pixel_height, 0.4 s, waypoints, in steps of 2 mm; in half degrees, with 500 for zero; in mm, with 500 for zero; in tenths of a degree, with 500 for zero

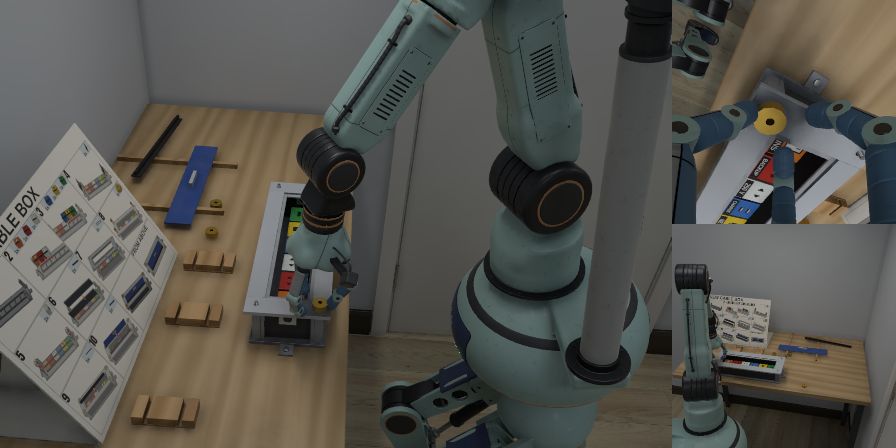R 3 725 780, -6 100 0, -100 -6 4, 40, tips 0 -30 147, 23 14 146, -23 13 146. Base. Camera 1620, 3 59 80, 100 -6 0

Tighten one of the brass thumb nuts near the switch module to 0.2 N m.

R314292448500611501485t500512496i501501500m500500500 B500500500
